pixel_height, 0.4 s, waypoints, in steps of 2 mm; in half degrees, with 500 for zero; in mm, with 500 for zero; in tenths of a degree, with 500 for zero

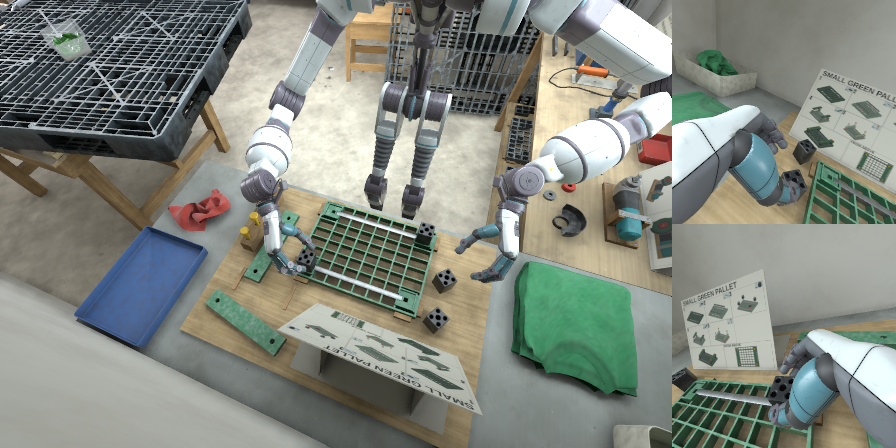R -135 853 414, 70 66 -26, -37 3 -93, 57, tips 22 19 153, 30 95 155, 6 96 155. L 335 804 366, -70 68 -24, -33 -1 94, 62, tips 22 -17 153, 30 -99 155, 6 -99 154. Base. Camera 1726, -4 85 53, 100 5 0

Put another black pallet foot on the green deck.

R297242472500506501504t500498500i500503500m500501500 L462265445499494501499t500500500i500500500m500500500 B500500500
